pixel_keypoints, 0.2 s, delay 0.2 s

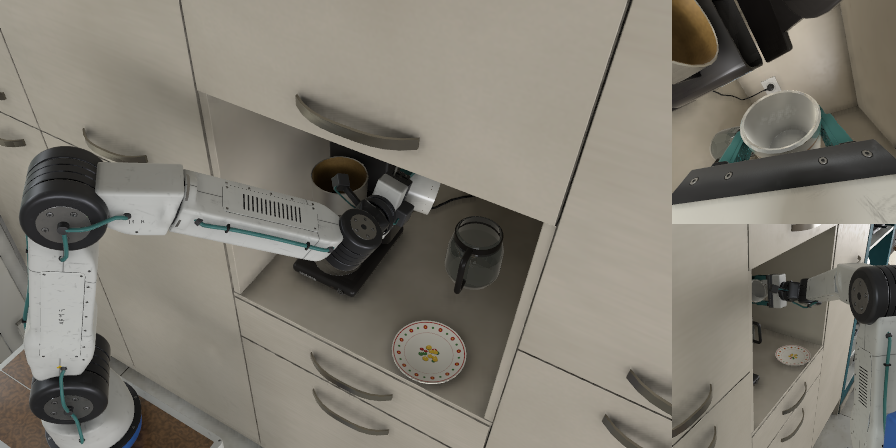R 136 -80 1255, 50 -48 72, 25 -72 -65, 75. Camera 1172, -1 -70 -71

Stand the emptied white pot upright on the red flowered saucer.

R570544503574509504610486513
